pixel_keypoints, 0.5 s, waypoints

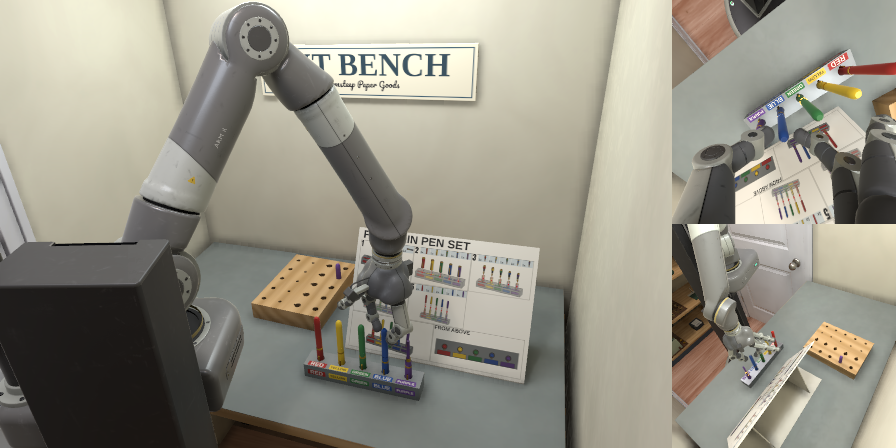R 103 224 1130, 2 86 51, -55 -41 72, 25, tips 0 -25 175, 30 115 165, 0 23 178, -30 122 160. Base. Camera 875, -6 -89 -45

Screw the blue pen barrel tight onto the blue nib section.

R549589501552663504542649498t500504501i500510492m500495500r500503497 B500500500
